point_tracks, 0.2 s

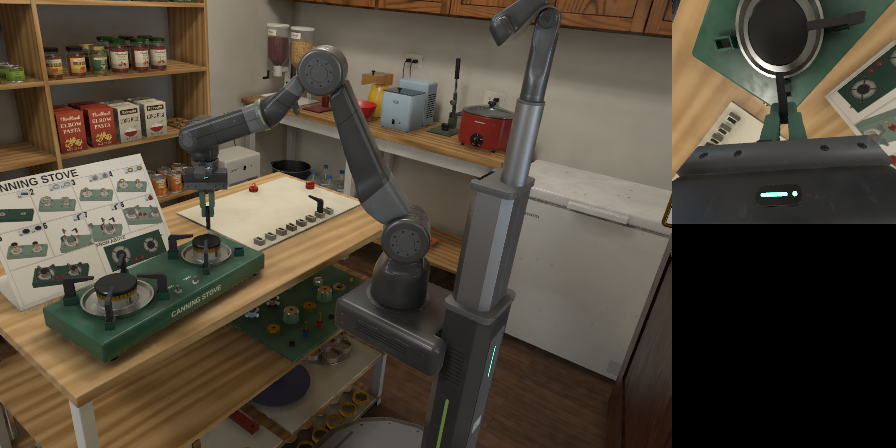R -350 -33 1404, -6 91 42, -98 2 -17, 9. Base. Camera 732, 7 -91 -42
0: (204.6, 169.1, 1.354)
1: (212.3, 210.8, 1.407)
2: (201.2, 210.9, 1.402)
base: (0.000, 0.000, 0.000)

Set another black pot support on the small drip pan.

0: (202.7, 172.8, 1.353)
1: (208.4, 214.4, 1.405)
2: (200.7, 214.6, 1.400)
